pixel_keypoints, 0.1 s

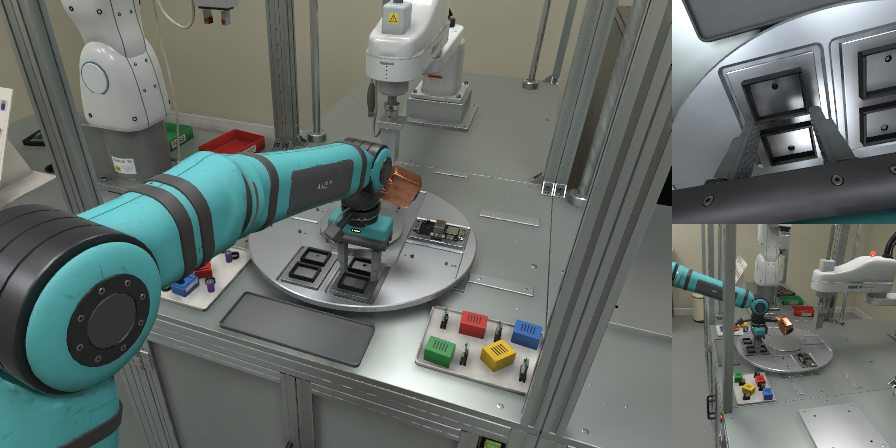R 44 89 960, 0 84 54, -93 -20 31, 52. Base. Camera 647, 0 -84 -54

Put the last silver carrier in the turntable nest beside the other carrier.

R523492503536576504508565501 B500500500
